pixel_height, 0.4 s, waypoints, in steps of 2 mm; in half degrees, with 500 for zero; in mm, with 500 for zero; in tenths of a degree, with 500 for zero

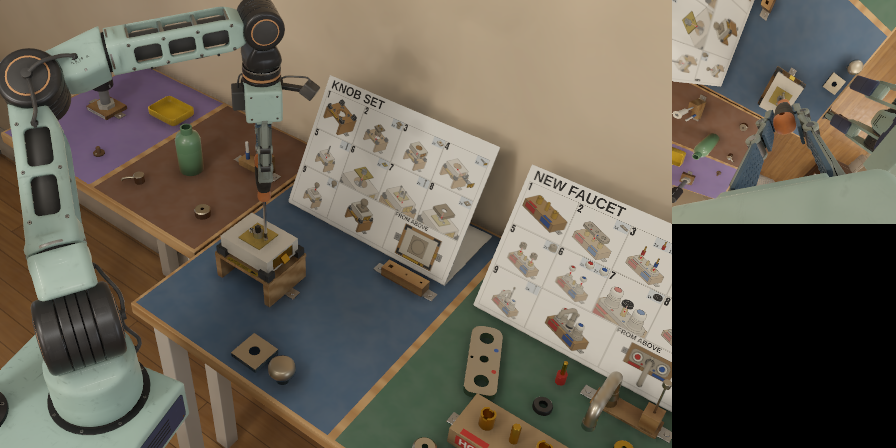R -120 865 1135, -3 100 1, 15 1 -99, 31. Base. Camera 1963, 1 66 75, 100 -1 0

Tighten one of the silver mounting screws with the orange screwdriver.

R262165548497570499469 B500499500
